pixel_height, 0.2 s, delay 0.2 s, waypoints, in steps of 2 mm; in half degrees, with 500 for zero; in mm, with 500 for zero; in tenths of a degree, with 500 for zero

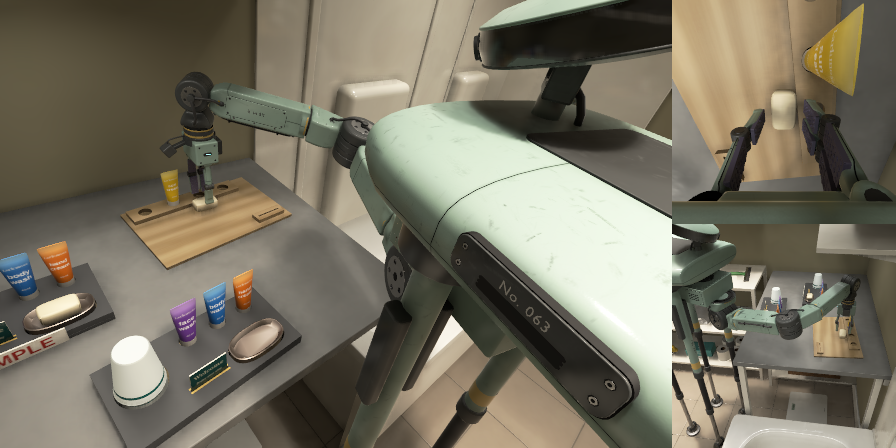R -260 512 784, 0 100 0, -62 0 78, 49. Base. Camera 1408, 8 58 81, 99 -14 0

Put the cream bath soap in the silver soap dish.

R203196439500500500500 B500500500
